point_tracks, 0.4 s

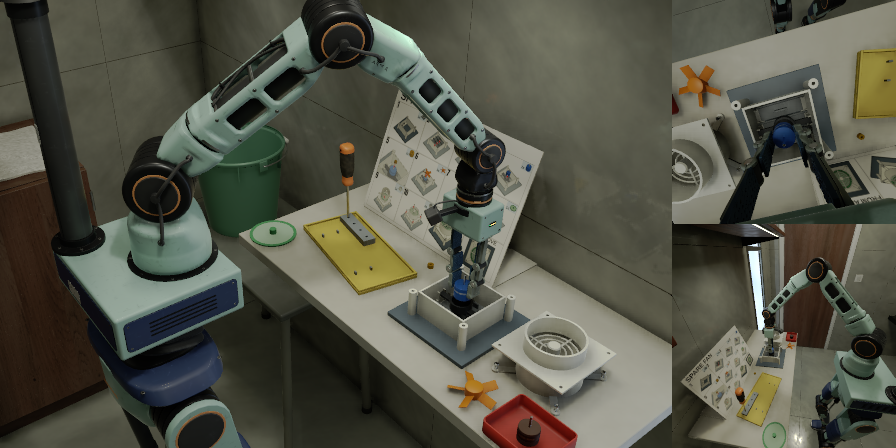R 243 108 1428, 0 84 54, -62 -42 66, 35. Base. Camera 955, 0 -84 -54
0: (469.5, 226.9, 1.364)
1: (474.1, 287.1, 1.410)
2: (452.9, 273.5, 1.446)
base: (0.000, 0.000, 0.000)

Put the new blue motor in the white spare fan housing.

0: (468.5, 228.7, 1.366)
1: (466.8, 284.5, 1.424)
2: (458.6, 279.2, 1.438)
